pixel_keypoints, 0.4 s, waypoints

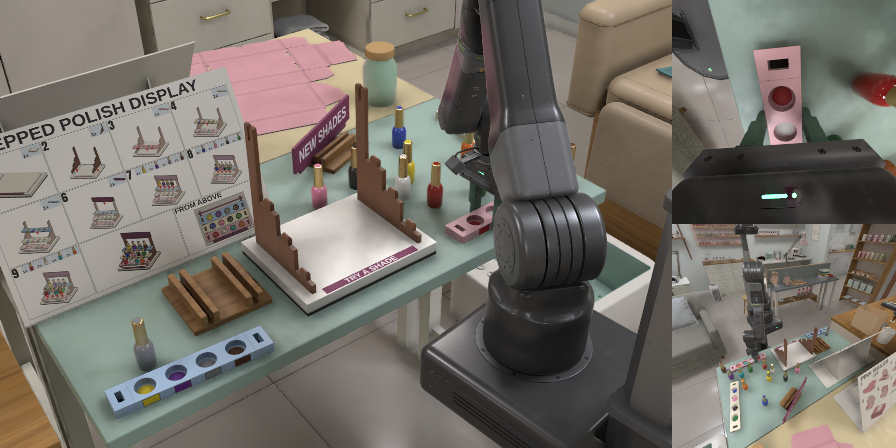R 287 -16 1563, 3 81 58, -60 -45 66, 48. Base. Camera 921, -3 -81 -58

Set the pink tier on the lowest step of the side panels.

R653393492659485493636464490 B500500500
